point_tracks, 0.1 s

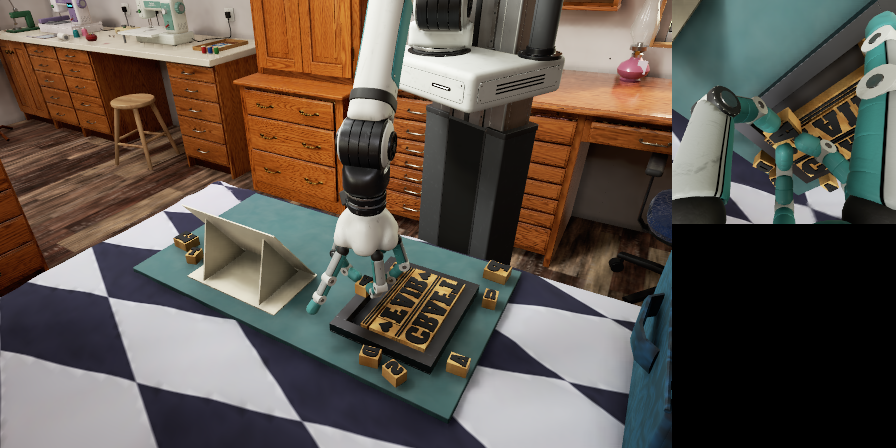R 51 102 781, 4 85 52, 80 29 -53, 22, tips 0 -19 132, 101 -32 139, 11 16 133, -11 16 133, -102 -33 138. Base. Camera 567, -4 -86 -52
0: (365.5, 222.5, 0.718)
1: (355.3, 279.2, 0.792)
2: (376.1, 288.1, 0.769)
3: (0.000, -0.019, 0.132)
4: (0.101, -0.032, 0.139)
5: (0.011, 0.016, 0.133)
6: (-0.011, 0.016, 0.133)
7: (-0.102, -0.033, 0.138)
base: (0.000, 0.000, 0.000)

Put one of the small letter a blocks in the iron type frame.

0: (373.2, 216.1, 0.735)
1: (365.0, 275.4, 0.800)
2: (380.4, 277.3, 0.794)
3: (0.000, -0.016, 0.131)
4: (0.101, -0.033, 0.138)
5: (0.010, 0.013, 0.131)
6: (-0.010, 0.014, 0.132)
7: (-0.105, -0.034, 0.135)
